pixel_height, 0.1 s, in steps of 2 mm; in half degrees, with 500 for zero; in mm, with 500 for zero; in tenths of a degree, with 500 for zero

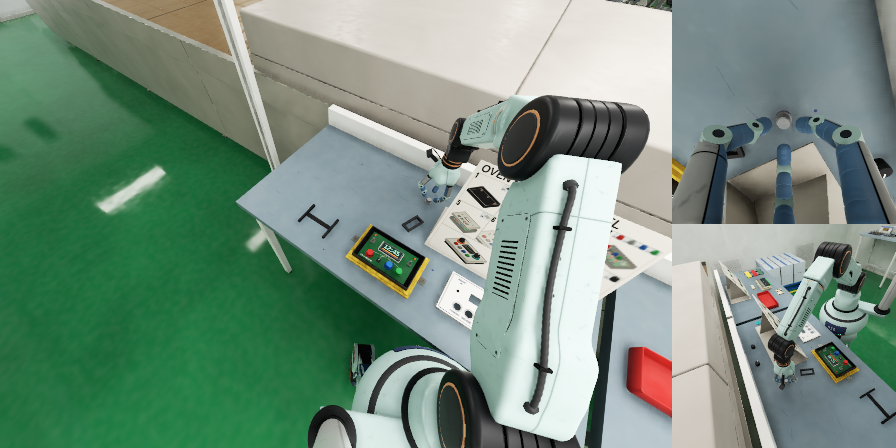R 348 637 509, 0 100 0, 99 0 -12, 32, tips 0 -24 146, 21 12 146, -21 12 147. Base. Camera 1536, 0 86 51, 100 0 0

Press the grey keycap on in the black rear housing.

R429197438500500500501t500500500i500500500m500500500 B500500500
